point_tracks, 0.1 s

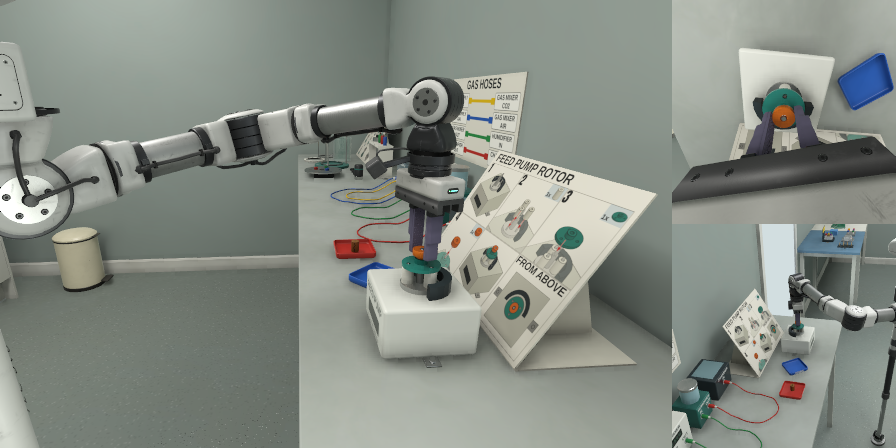R 139 39 622, -1 95 32, -40 -29 87, 29. Camera 382, 1 -95 -31
0: (428.2, 173.0, 0.584)
1: (431.4, 252.8, 0.601)
2: (413.2, 242.2, 0.643)

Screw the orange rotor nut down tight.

0: (429.0, 173.8, 0.584)
1: (425.1, 250.5, 0.613)
2: (419.1, 245.9, 0.631)
